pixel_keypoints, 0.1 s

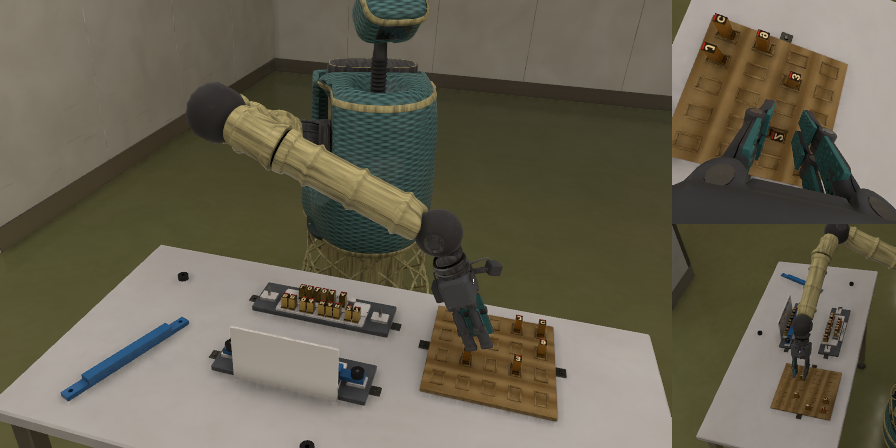R 275 213 1147, 39 86 34, -27 46 -85, 34. Base. Camera 1703, 2 -87 -49

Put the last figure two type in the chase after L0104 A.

R619593504639656504638681504 B500500500
